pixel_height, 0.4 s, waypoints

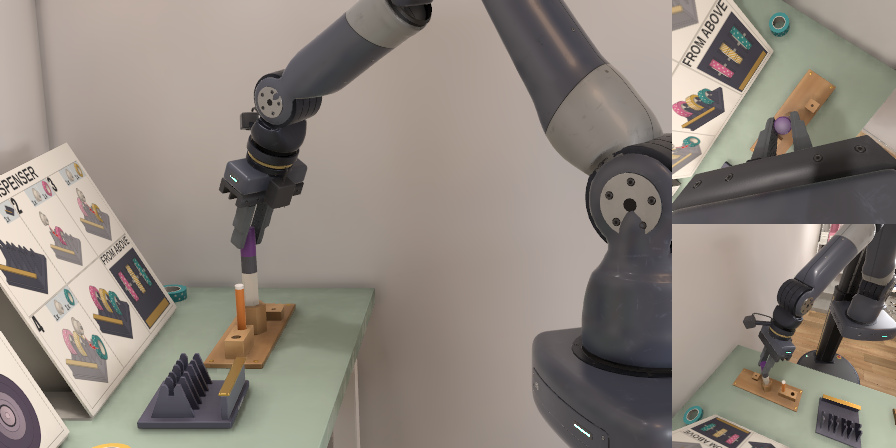R -138 376 1515, -31 90 31, 71 0 70, 21. Camera 523, -1 23 97, 100 4 0

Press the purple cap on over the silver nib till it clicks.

R246236145500500500521
